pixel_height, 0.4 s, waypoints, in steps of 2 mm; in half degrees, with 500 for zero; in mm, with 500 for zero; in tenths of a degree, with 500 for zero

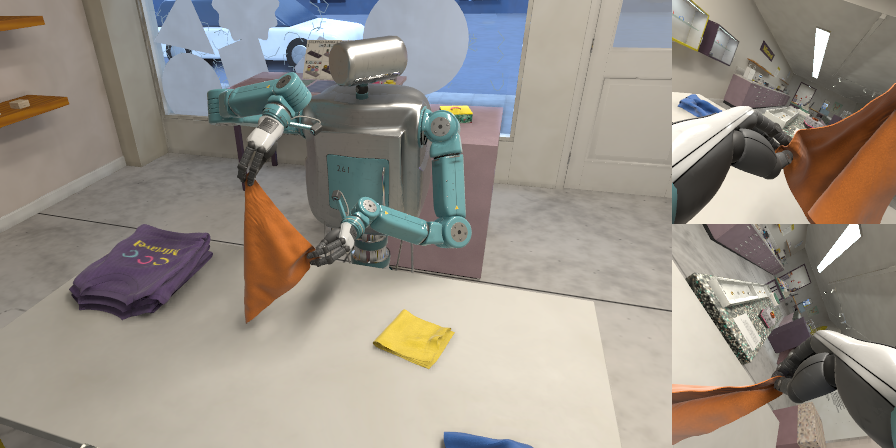R -204 411 971, -43 89 -15, -23 -27 -93, 0, tips 13 46 122, 22 52 125, 4 53 124. L -82 626 985, -86 29 -42, -38 18 91, 0, tips 16 -50 119, 25 -55 125, 5 -54 123. Base. Camera 1618, -2 48 88, 100 4 0

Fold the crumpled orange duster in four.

R241184598491500482500t506526486i498480490m501490495 L321254507499508481500t503482489i495519490m500507496
